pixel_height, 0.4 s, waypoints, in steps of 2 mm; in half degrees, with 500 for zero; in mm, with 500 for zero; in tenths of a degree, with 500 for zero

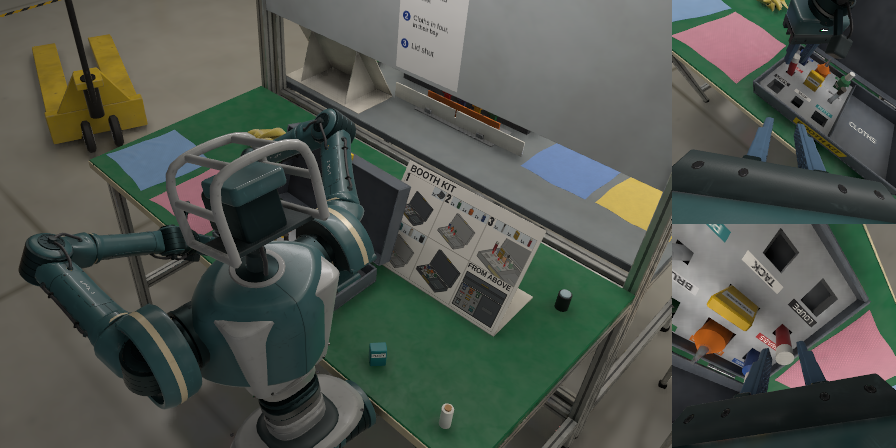R -229 1211 1469, -5 98 21, -98 -1 -21, 36. L -312 1146 1257, 27 67 69, 95 -5 -32, 30. Base. Camera 2094, 1 65 76, 100 -1 0

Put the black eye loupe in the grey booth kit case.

R252208447 L210243474 B500500500
